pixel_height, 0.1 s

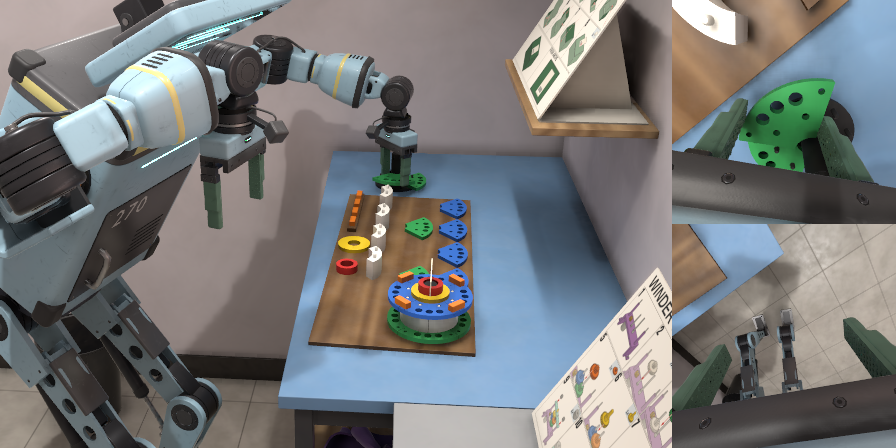R -147 527 1210, 0 100 0, -41 0 -91, 110. L 147 797 2008, 0 100 0, -53 0 85, 69. Base. Camera 841, 0 42 91, 100 0 0

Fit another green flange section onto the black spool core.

R236204313 L394175043500499500494 B500500500
